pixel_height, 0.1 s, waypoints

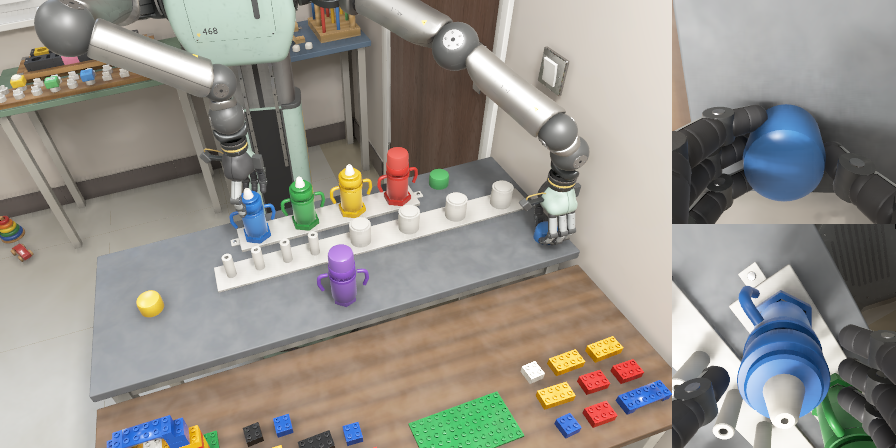R -275 801 972, 1 100 1, 21 -1 98, 71, tips 0 -45 145, 23 43 147, 0 43 147, -23 43 146. L 447 907 912, 0 100 1, -26 -1 97, 43, tips 0 31 143, 23 -19 145, 0 -29 147, -23 -22 146. Base. Camera 933, -5 68 73, 100 7 0

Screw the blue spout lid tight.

R247197132499418499499t500500500i500501500m500500500r500501500 L546230026500500500486t500456478i500521492m500534487r500526490 B500500500
